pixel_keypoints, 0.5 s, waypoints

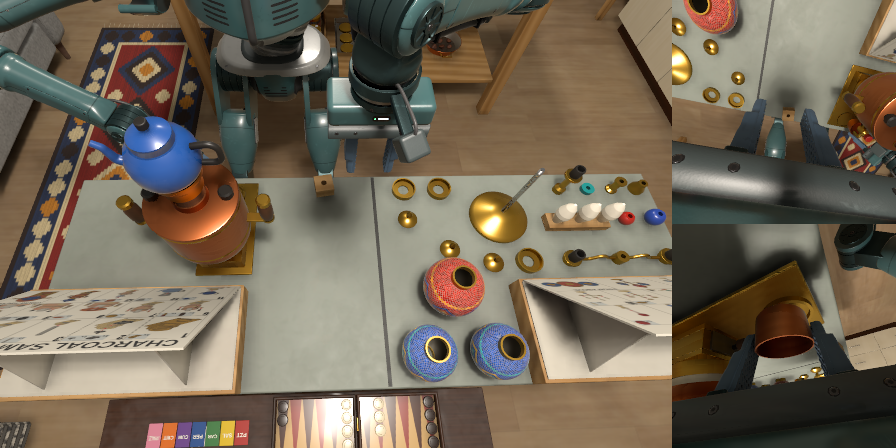R -280 -90 820, 55 47 69, 23 -88 42, 55. L 44 -83 472, -2 44 90, -100 2 -3, 38. Base. Camera 770, 2 -44 -90

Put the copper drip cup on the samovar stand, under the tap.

R344396507383460509393425504 L544301500 B500500500
